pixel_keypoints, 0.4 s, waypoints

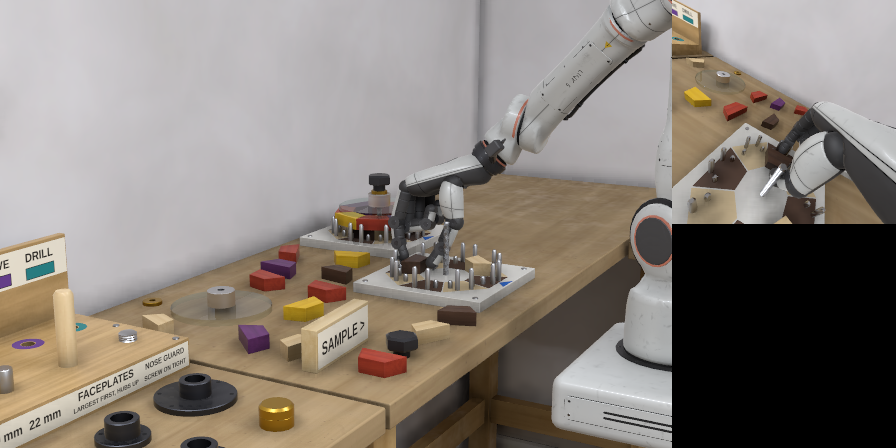R 139 51 1807, -22 97 8, -89 -23 40, 19, tips 21 36 176, 22 89 177, 9 63 90, -14 60 80, -32 58 73. Base. Camera 503, -1 -97 -22

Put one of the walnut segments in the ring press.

R593422498592529496565518499t500497500i498521501m500499511r500495510l502498509 B500500500
